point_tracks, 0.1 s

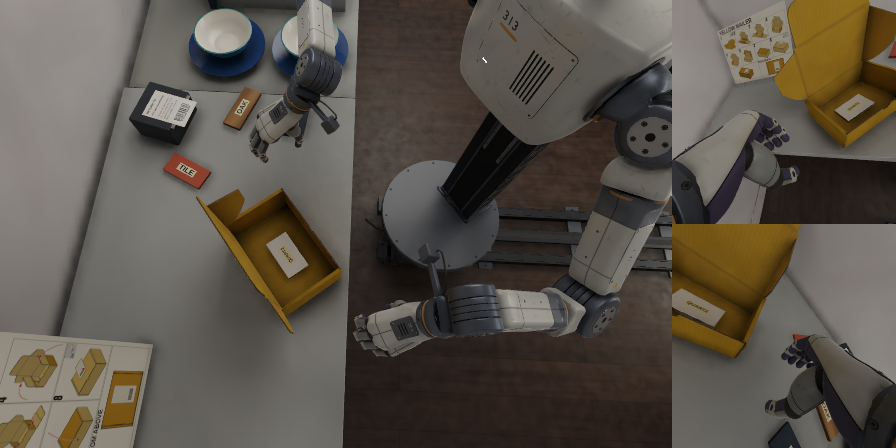R -127 -171 942, -2 33 94, -91 39 -16, 69, tips 15 5 124, 21 89 125, 4 89 126, -12 89 122, -28 90 109. L 78 172 774, -12 9 99, 90 -40 15, 40, tips 15 -20 125, 21 -74 125, 4 -74 126, -12 -75 122, -27 -77 109. Base. Camera 1728, 1 -33 -95
0: (273.6, 119.2, 0.829)
1: (297.7, 142.0, 0.949)
2: (262.0, 155.8, 0.935)
3: (0.015, 0.005, 0.124)
4: (0.021, 0.089, 0.125)
5: (0.004, 0.089, 0.126)
6: (-0.012, 0.089, 0.122)
7: (-0.028, 0.090, 0.109)
10: (392.9, 323.4, 0.655)
11: (390.1, 306.9, 0.778)
12: (362.2, 320.5, 0.769)
13: (0.015, -0.020, 0.125)
14: (0.021, -0.074, 0.125)
15: (0.004, -0.074, 0.126)
16: (-0.012, -0.075, 0.122)
17: (-0.027, -0.077, 0.109)
base: (0.000, 0.000, 0.000)

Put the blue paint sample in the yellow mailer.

0: (279.9, 96.5, 0.864)
1: (304.0, 124.5, 0.981)
2: (267.4, 130.3, 0.975)
4: (0.021, 0.088, 0.125)
10: (392.7, 323.6, 0.655)
11: (389.9, 307.2, 0.778)
12: (362.1, 320.7, 0.770)
16: (-0.012, -0.074, 0.122)
17: (-0.028, -0.077, 0.109)
